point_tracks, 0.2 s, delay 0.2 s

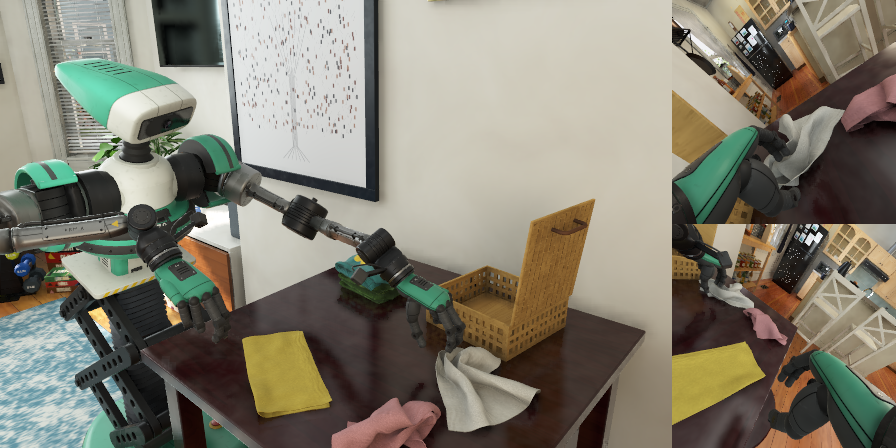R -224 187 929, 15 94 32, 75 10 -66, 40, tips 15 19 124, 23 74 125, 6 74 125, -10 40 66, -22 39 59. L 195 232 1026, 21 96 19, -79 5 61, 46, tips 15 -17 124, 24 -77 125, 6 -78 125, -10 -41 65, -22 -40 59. Camera 1352, -3 -95 -32
0: (192.4, 267.0, 0.891)
1: (198.9, 324.9, 0.949)
2: (218.9, 332.7, 0.910)
3: (0.015, 0.019, 0.124)
4: (0.023, 0.074, 0.125)
5: (0.006, 0.074, 0.125)
6: (-0.010, 0.040, 0.066)
7: (-0.022, 0.039, 0.059)
10: (424.1, 284.0, 1.002)
11: (419.9, 340.2, 1.045)
12: (450.5, 343.0, 1.006)
13: (0.015, -0.017, 0.124)
14: (0.024, -0.077, 0.125)
15: (0.006, -0.078, 0.125)
16: (-0.010, -0.041, 0.065)
17: (-0.022, -0.040, 0.059)

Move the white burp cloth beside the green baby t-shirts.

0: (192.4, 267.0, 0.891)
1: (199.0, 324.8, 0.949)
2: (218.9, 332.7, 0.910)
4: (0.023, 0.075, 0.125)
7: (-0.021, 0.039, 0.059)
10: (425.7, 289.5, 1.003)
11: (420.4, 345.2, 1.047)
12: (451.3, 348.5, 1.008)
13: (0.015, -0.016, 0.124)
16: (-0.010, -0.041, 0.066)
17: (-0.021, -0.040, 0.058)
